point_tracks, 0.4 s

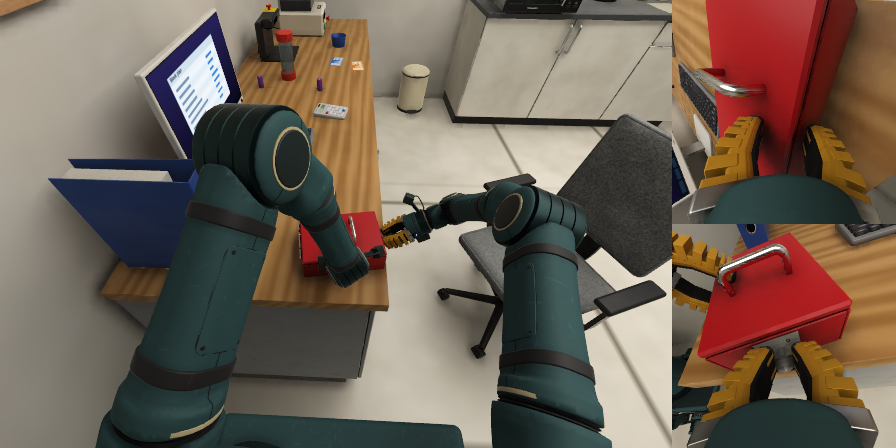R 145 35 866, -85 38 36, 2 -66 75, 18. L 8 87 793, -7 2 100, 9 100 -2, 44. Camera 711, 0 -66 -75
0: (426.5, 219.1, 0.823)
1: (386.8, 240.2, 0.852)
2: (385.4, 230.8, 0.881)
10: (342.7, 260.9, 0.674)
11: (339.2, 268.5, 0.793)
12: (336.9, 244.1, 0.794)

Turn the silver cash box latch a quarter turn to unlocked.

0: (423.0, 214.4, 0.839)
1: (385.8, 238.5, 0.854)
2: (384.4, 233.2, 0.885)
10: (342.1, 261.1, 0.678)
11: (338.6, 268.4, 0.797)
12: (336.6, 245.8, 0.799)
